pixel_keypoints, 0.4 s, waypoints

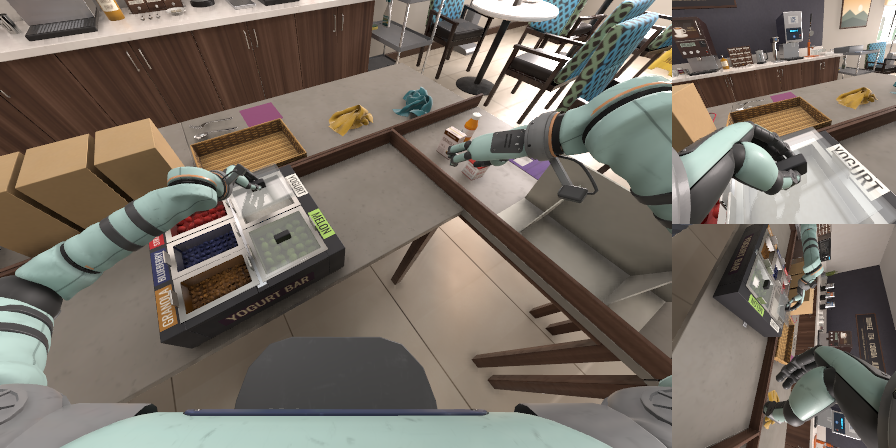R 258 -122 440, 12 -1 99, -98 -17 12, 28, tips 13 19 104, 18 60 105, 3 60 106. L -215 -107 604, 52 18 83, 53 70 -48, 12, tips 12 -28 104, 20 -52 105, 5 -53 105. Base. Head 0 50. Camera 607, 0 -56 -83

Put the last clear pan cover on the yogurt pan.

R667374499644409499616404500t500500500i500499500m500500500 L380421522422449524420442514t501491497i499504499m500503499 E500500
